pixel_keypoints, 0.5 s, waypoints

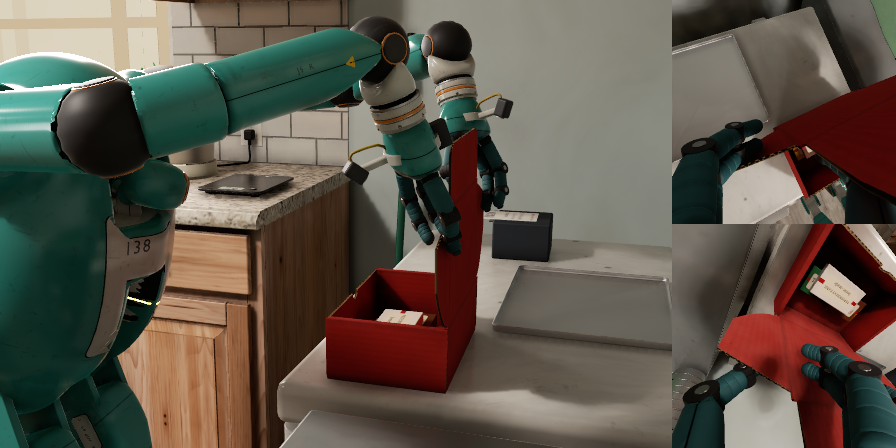R 127 13 970, 35 86 36, -25 -28 93, 37, tips 0 -28 145, 12 27 146, -12 27 146. L 206 -35 1181, 18 98 -11, -72 5 -70, 46, tips 0 32 145, 12 -31 146, -12 -31 146. Base. Camera 435, -1 -97 -23

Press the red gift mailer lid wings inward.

R562376509597525506597493508t500500500i500500500m500500500 L614341504627456495640461510t500500500i500499500m500501500 B500500500
